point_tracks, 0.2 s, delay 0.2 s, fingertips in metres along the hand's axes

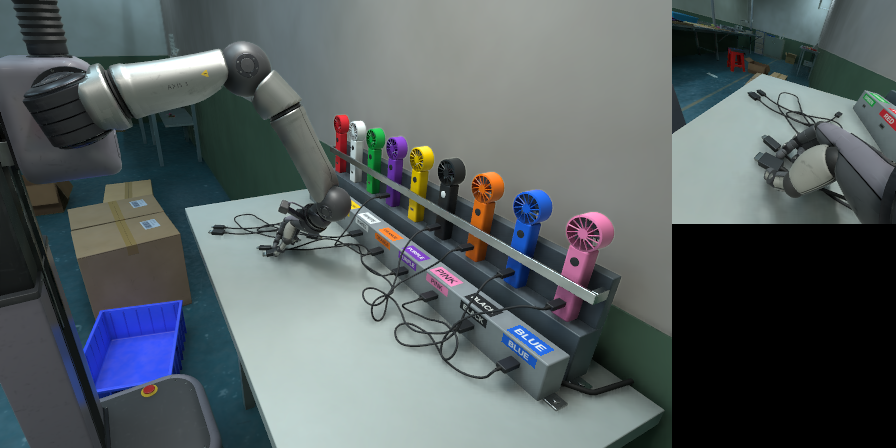R -135 57 933, -55 81 22, -25 -41 88, 8, tips 13 24 103, 14 53 104, 6 37 61, -8 34 54. Base. Camera 1269, 1 -90 -43
0: (303.7, 204.8, 0.906)
1: (276.3, 250.9, 0.920)
2: (274.8, 245.0, 0.945)
3 thumb: (0.013, 0.024, 0.103)
4 index: (0.014, 0.053, 0.104)
5 middle: (0.006, 0.037, 0.061)
6 ring: (-0.008, 0.034, 0.054)
base: (0.000, 0.000, 0.000)

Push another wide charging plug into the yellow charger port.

0: (303.4, 204.4, 0.907)
1: (275.9, 249.5, 0.926)
2: (274.9, 245.4, 0.943)
3 thumb: (0.014, 0.036, 0.101)
4 index: (0.015, 0.041, 0.101)
5 middle: (0.005, 0.037, 0.060)
6 ring: (-0.008, 0.034, 0.053)
